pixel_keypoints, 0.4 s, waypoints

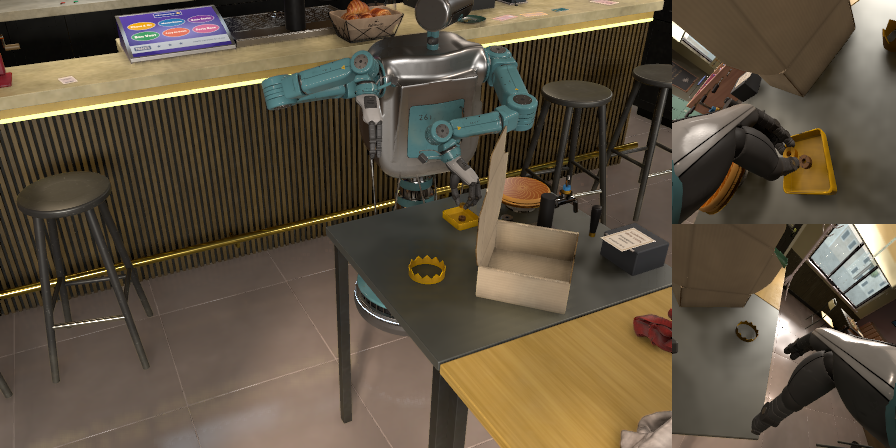R 106 -221 1818, 3 86 50, 6 50 -86, 96, tips 15 -12 123, 21 106 124, 4 106 125. L 380 -63 1945, 3 87 50, -79 -29 55, 14, tips 16 -32 124, 24 -60 125, 6 -61 125. Base. Camera 997, -3 -86 -50

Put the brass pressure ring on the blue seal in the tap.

R537320500 L636371479629427478635428482t501482494i499509497m500510496
